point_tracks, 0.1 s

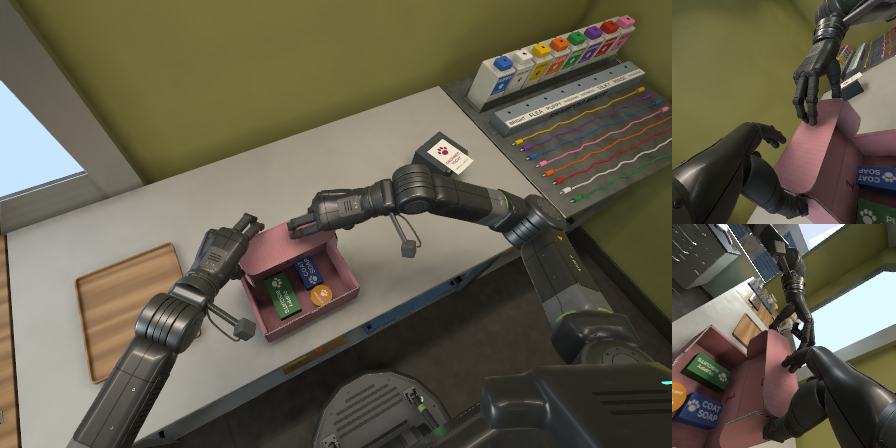R -41 10 731, -47 24 85, -86 9 -50, 84, tips 13 -2 124, 23 98 126, 6 96 125, -10 41 61, -21 40 55. L -175 50 697, 8 0 100, -33 94 2, 86, tips 17 4 124, 23 -97 125, 6 -98 125, -10 -40 66, -21 -39 59. Base. Camera 859, 4 -49 -87
0: (343.4, 212.7, 0.629)
1: (336.9, 225.6, 0.757)
2: (292.4, 230.6, 0.705)
3: (0.013, -0.002, 0.124)
4: (0.023, 0.098, 0.126)
5: (0.006, 0.096, 0.125)
6: (-0.010, 0.041, 0.061)
7: (-0.021, 0.040, 0.055)
10: (223.3, 253.0, 0.578)
11: (238.5, 273.1, 0.699)
12: (255.9, 222.9, 0.696)
13: (0.017, 0.004, 0.124)
14: (0.023, -0.097, 0.125)
15: (0.006, -0.098, 0.125)
16: (-0.010, -0.040, 0.066)
17: (-0.021, -0.039, 0.059)
base: (0.000, 0.000, 0.000)

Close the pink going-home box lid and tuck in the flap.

0: (342.4, 213.4, 0.631)
1: (336.3, 226.5, 0.758)
2: (292.4, 231.6, 0.708)
3: (0.015, -0.001, 0.124)
5: (0.007, 0.095, 0.125)
6: (-0.011, 0.041, 0.062)
7: (-0.021, 0.039, 0.056)
10: (221.2, 245.3, 0.583)
11: (238.7, 271.4, 0.699)
12: (253.8, 222.1, 0.705)
13: (0.016, 0.001, 0.125)
14: (0.023, -0.098, 0.125)
